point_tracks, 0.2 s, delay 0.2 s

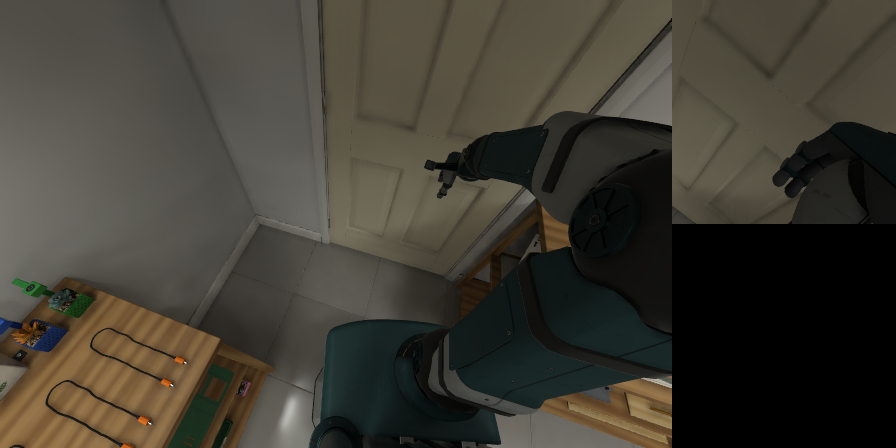R 283 -100 693, -6 54 84, 35 -78 52, 40, tips 15 19 125, 22 74 125, 4 75 125. Base. Head 3 56. Camera 756, 0 -55 -83
0: (462.7, 150.3, 0.592)
1: (439.9, 193.4, 0.677)
2: (443.1, 177.3, 0.709)
3: (0.015, 0.019, 0.125)
4: (0.022, 0.074, 0.125)
5: (0.004, 0.075, 0.125)
base: (0.000, 0.000, 0.000)
head: (0.058, 0.983)

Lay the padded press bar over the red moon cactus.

0: (463.2, 150.4, 0.592)
1: (440.2, 193.5, 0.677)
2: (443.3, 177.3, 0.708)
4: (0.022, 0.075, 0.125)
base: (0.074, -0.008, -0.236)
